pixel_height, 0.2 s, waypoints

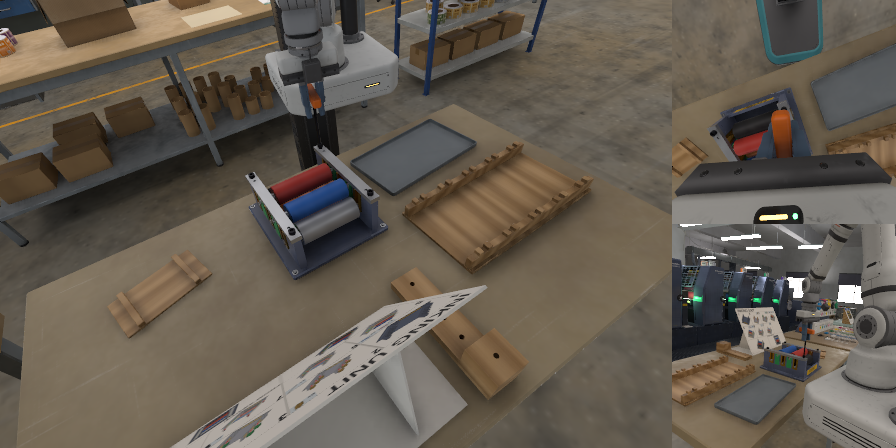R -79 355 664, 0 100 0, 96 0 28, 17. Base. Camera 552, -7 73 68, 100 9 0

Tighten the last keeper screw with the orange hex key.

R314107201500498500483 B500500500
